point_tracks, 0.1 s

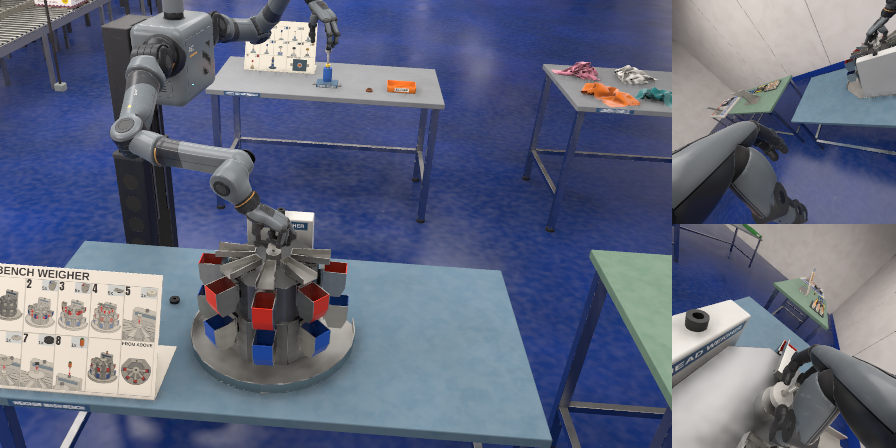R -157 61 1569, -5 86 51, 100 7 -2, 14, tips 17 25 108, 26 66 109, 6 45 63, -14 43 57. L -49 -642 2173, -4 86 52, -74 -37 56, 69, tips 17 -4 124, 27 -89 125, 6 -89 125, -13 -40 67. Base. Camera 1865, 5 -86 -51
0: (272.9, 205.6, 1.508)
1: (266.5, 246.4, 1.569)
2: (279.8, 247.3, 1.569)
3: (0.017, 0.025, 0.108)
4: (0.026, 0.066, 0.109)
5: (0.006, 0.045, 0.063)
6: (-0.014, 0.043, 0.057)
10: (322.0, 5.0, 2.111)
11: (311.9, 37.8, 2.198)
12: (330.4, 43.0, 2.148)
13: (0.017, -0.004, 0.124)
14: (0.027, -0.089, 0.125)
15: (0.006, -0.089, 0.125)
16: (-0.013, -0.040, 0.067)
base: (0.000, 0.000, 0.000)

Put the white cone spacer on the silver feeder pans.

0: (272.6, 210.0, 1.514)
1: (269.4, 250.6, 1.575)
2: (277.2, 251.1, 1.575)
3: (0.019, 0.029, 0.106)
4: (0.025, 0.059, 0.107)
5: (0.006, 0.045, 0.064)
10: (322.0, 5.0, 2.111)
11: (311.8, 37.8, 2.198)
12: (330.4, 43.0, 2.148)
14: (0.028, -0.089, 0.125)
